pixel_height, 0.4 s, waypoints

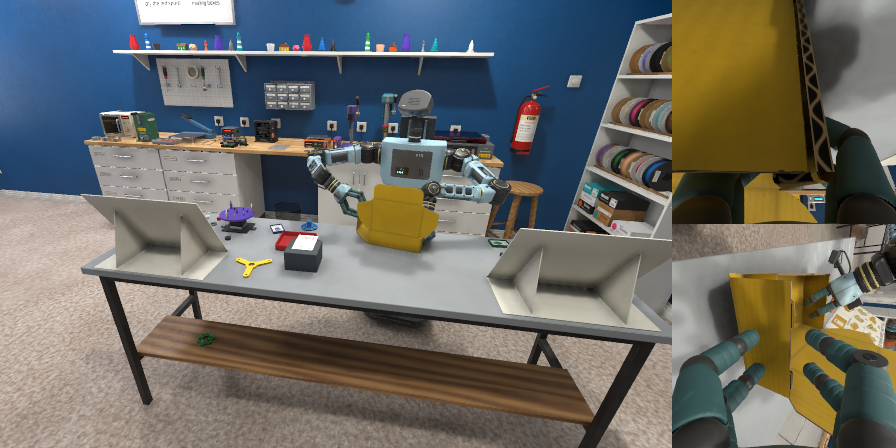R 113 514 1278, 76 57 -29, 53 -82 -21, 41, tips 19 -30 132, 19 27 131, -19 27 131, -19 -27 131. L 359 608 1165, -20 83 -52, 94 0 -35, 4, tips 18 12 129, 19 -8 129, -19 -8 128, -19 12 129. Base. Camera 637, 1 42 91, 100 -2 0

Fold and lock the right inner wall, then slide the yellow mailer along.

R358208122500500499499t500501499i500501500m500501500r500499500 L420241029502500499496t500489495i500520488m500513495r500483493 B500500500
